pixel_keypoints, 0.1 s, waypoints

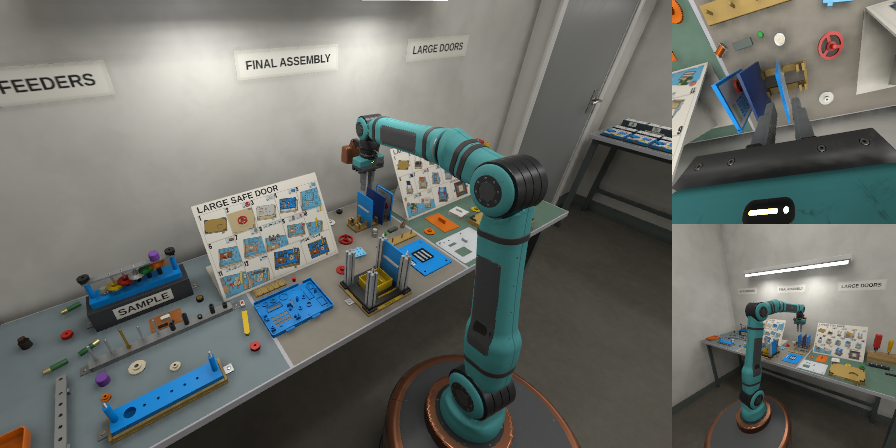R 115 -142 1261, -1 83 56, -83 30 -46, 22. Base. Camera 771, 1 -83 -56

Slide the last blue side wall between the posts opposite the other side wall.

R530404512533445512524449512
